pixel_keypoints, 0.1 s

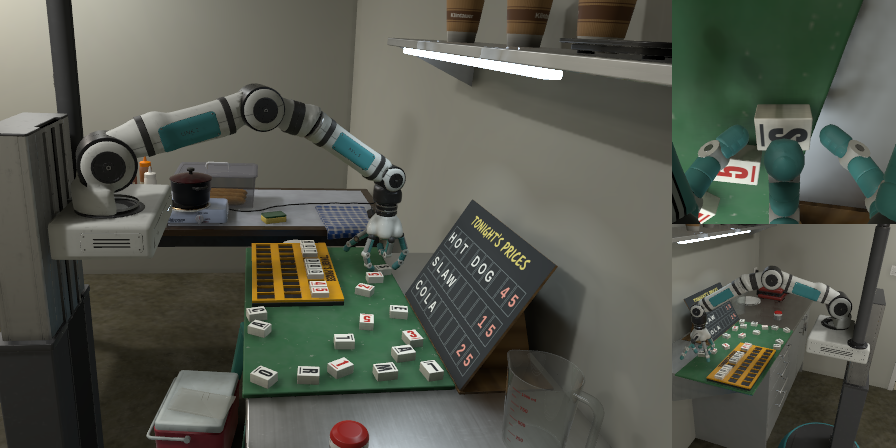R 129 113 1606, -5 95 32, 83 22 -52, 102, tips 0 -119 127, 111 -36 129, 22 30 147, 13 -17 93, -35 -11 147. Base. Camera 653, 5 -95 -32

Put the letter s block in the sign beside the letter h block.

R548498500527551499562566501t500501500i500500500m494492500r500501500l510503500
